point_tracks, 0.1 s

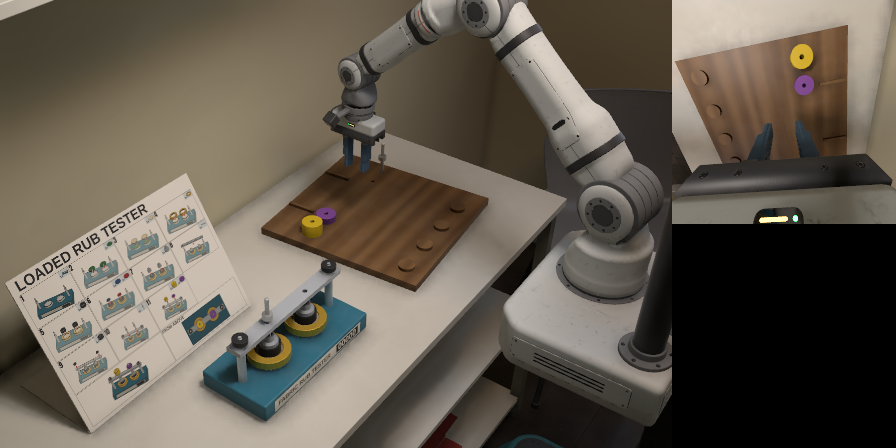R 45 -133 1959, -1 81 58, -80 -36 48, 32. Base. Camera 1203, 1 -81 -58
0: (357.2, 113.8, 1.889)
1: (365.4, 166.0, 1.947)
2: (346.1, 158.4, 1.971)
base: (0.000, 0.000, 0.000)

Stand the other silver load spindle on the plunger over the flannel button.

0: (365.2, 104.4, 1.936)
1: (373.0, 155.6, 1.994)
2: (354.2, 148.2, 2.019)
